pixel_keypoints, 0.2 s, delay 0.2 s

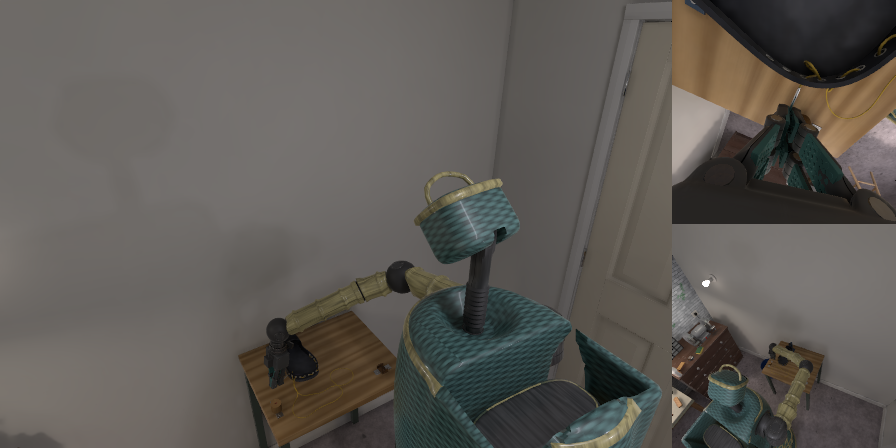R -224 596 1584, -8 93 35, 64 32 -70, 1. Camera 1313, -5 -89 -45

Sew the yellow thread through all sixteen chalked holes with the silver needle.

R436696488429737477430739482
